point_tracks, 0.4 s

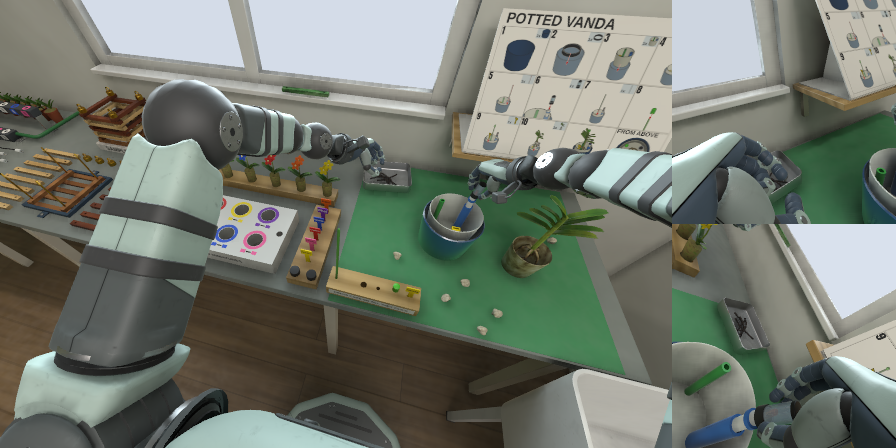R 348 -80 656, 3 51 86, -26 -82 50, 19, tips 12 25 104, 20 56 106, 5 56 106, -8 36 47. L 113 -136 664, 65 60 45, -32 77 -56, 8, tips 14 -25 90, 15 -54 92, 5 -37 62, -8 -34 56. Base. Head 15 51. Camera 1446, 0 -62 -78
0: (502.1, 154.2, 0.553)
1: (481.7, 196.3, 0.646)
2: (473.3, 184.3, 0.666)
3: (0.012, 0.025, 0.104)
4: (0.020, 0.056, 0.106)
5: (0.005, 0.056, 0.106)
6: (-0.008, 0.036, 0.047)
10: (350.4, 130.8, 0.609)
11: (379.6, 171.5, 0.656)
12: (382.2, 164.1, 0.672)
13: (0.014, -0.025, 0.090)
14: (0.015, -0.054, 0.092)
15: (0.005, -0.037, 0.062)
16: (-0.008, -0.034, 0.056)
base: (0.000, 0.000, 0.000)
head: (0.255, 0.895)

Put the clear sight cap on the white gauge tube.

0: (513.7, 143.3, 0.530)
1: (489.6, 191.1, 0.620)
2: (478.2, 174.9, 0.645)
3: (0.012, 0.018, 0.104)
4: (0.020, 0.061, 0.105)
5: (0.005, 0.062, 0.105)
6: (-0.008, 0.034, 0.054)
10: (350.2, 130.8, 0.609)
11: (379.5, 171.4, 0.656)
12: (382.0, 164.1, 0.671)
13: (0.014, -0.024, 0.090)
14: (0.015, -0.054, 0.091)
15: (0.005, -0.037, 0.063)
16: (-0.008, -0.034, 0.055)
